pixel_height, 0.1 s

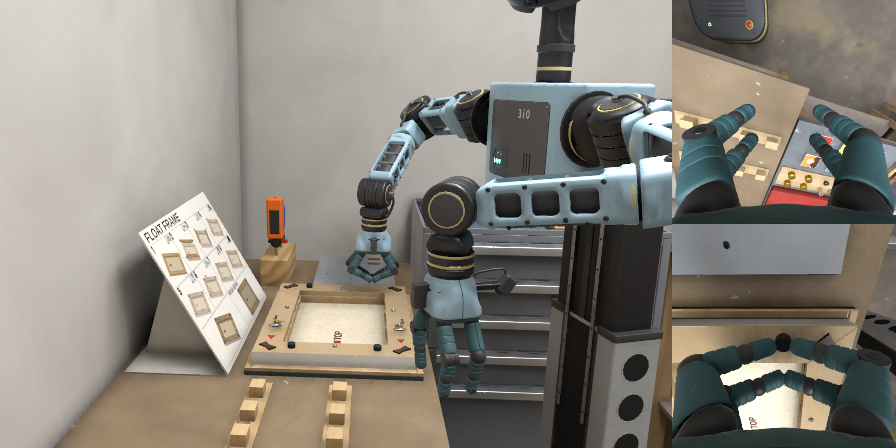R 91 469 1422, -1 100 0, 100 1 -5, 10, tips 19 -14 108, 19 13 109, -19 6 108, -19 -7 108. L 147 367 753, 0 100 0, 24 0 -97, 59, tips 18 38 131, 19 -38 131, -19 -38 131, -19 38 131. Base. Camera 503, 0 22 98, 100 -1 0

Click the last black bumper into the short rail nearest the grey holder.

R375289028500500499490t500502499i500497498m500498499r500502499 L444370137500500500501i500499500m500500500r500500500 B500500500
